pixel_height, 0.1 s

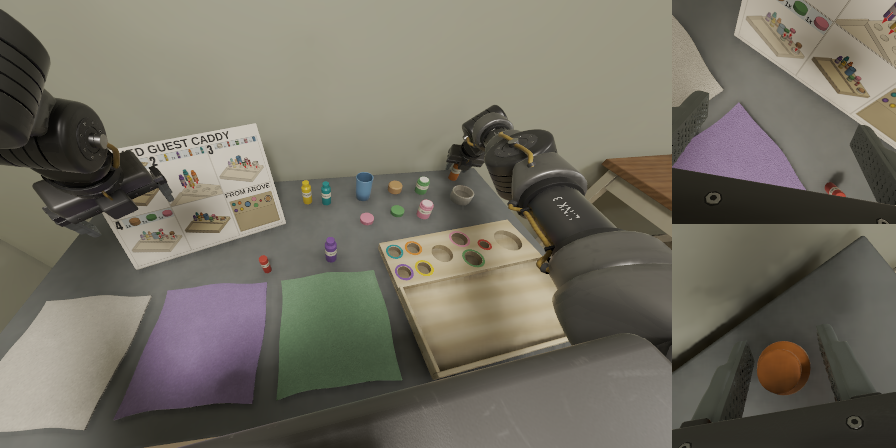R 457 514 734, 16 85 50, 95 0 -30, 50. L -365 294 288, -35 87 33, 69 0 72, 110. Base. Head -11 49. Camera 558, 0 75 66, 100 0 0

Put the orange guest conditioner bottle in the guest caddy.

R456167044500500500497 L131210264 B500500500
